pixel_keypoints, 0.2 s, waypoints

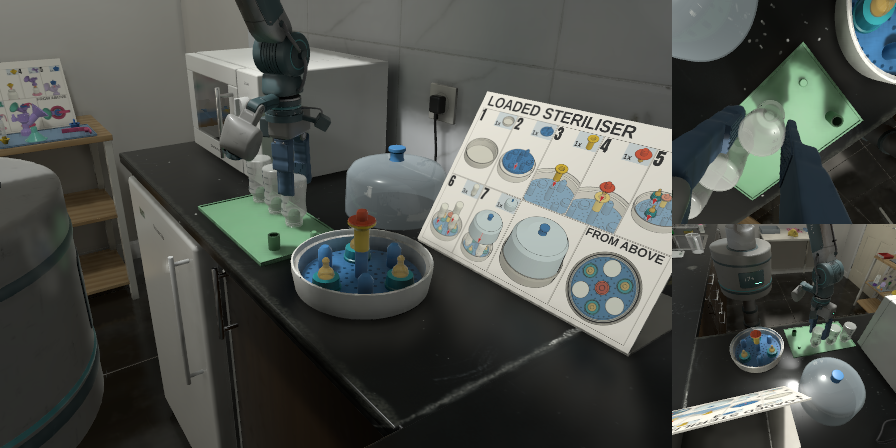R -92 -68 1050, 1 91 41, -44 37 -82, 48. Camera 458, -1 -91 -41

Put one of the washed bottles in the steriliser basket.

R448333490459421487443435494
